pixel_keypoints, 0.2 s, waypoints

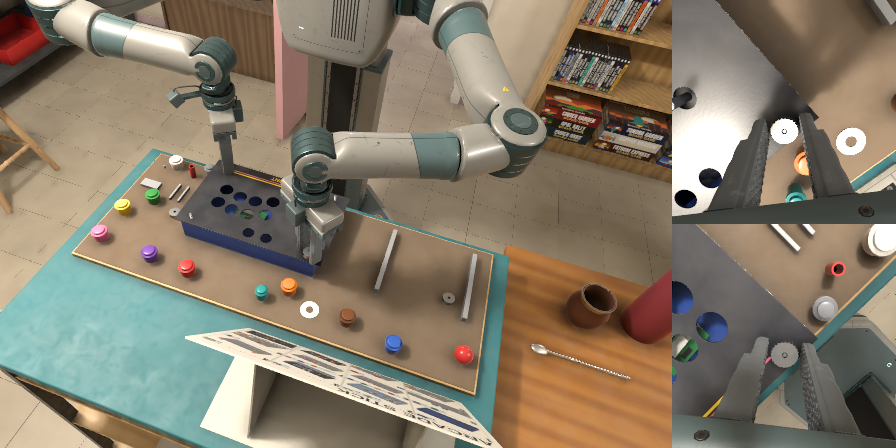R -254 -144 1054, -8 64 77, -28 -75 59, 31. L -54 54 911, -7 63 77, 62 64 -46, 31. Base. Camera 825, 8 -63 -77

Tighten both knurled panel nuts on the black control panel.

R385345500399414507383399494 L474482499485543510460534489 B500501500
